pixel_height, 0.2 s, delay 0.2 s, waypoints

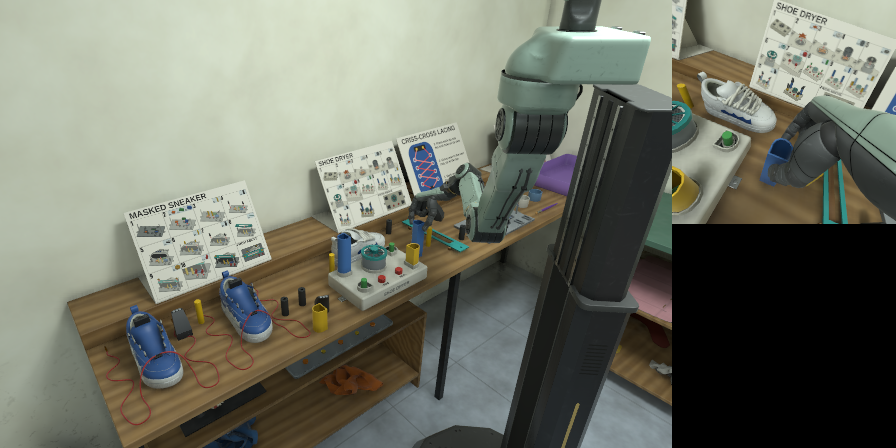R 304 808 1512, -27 94 -21, -60 0 80, 28, tips 20 23 149, 20 87 150, 8 53 90, -13 49 80. Base. Camera 952, -1 47 88, 100 1 0

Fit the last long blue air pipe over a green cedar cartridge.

R417222143500499500489t500507500i501491500m500500500r500500499
